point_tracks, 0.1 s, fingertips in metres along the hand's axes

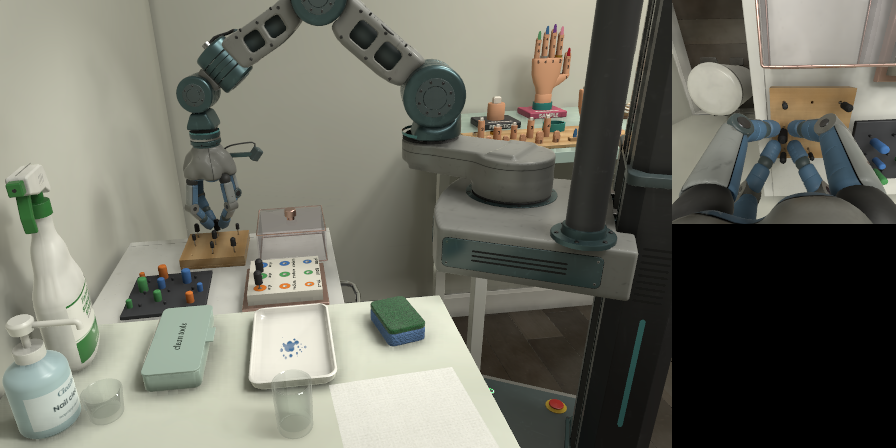R -251 -12 1119, 4 92 39, -65 32 -69, 20, tips 0 -20 157, 20 0 157, 0 19 157, -19 0 158. Base. Camera 485, -4 -92 -40
0: (208.0, 162.4, 1.072)
1: (223.3, 214.4, 1.133)
2: (207.9, 220.5, 1.105)
3 thumb: (0.000, -0.020, 0.157)
4 index: (0.020, 0.000, 0.157)
5 middle: (0.000, 0.019, 0.157)
6 ring: (-0.019, 0.000, 0.158)
base: (0.000, 0.000, 0.000)

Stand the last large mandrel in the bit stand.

0: (208.5, 165.3, 1.074)
1: (222.3, 217.6, 1.133)
2: (209.6, 222.6, 1.110)
3 thumb: (0.000, -0.016, 0.157)
4 index: (0.016, 0.000, 0.157)
5 middle: (0.000, 0.014, 0.157)
6 ring: (-0.014, 0.000, 0.157)
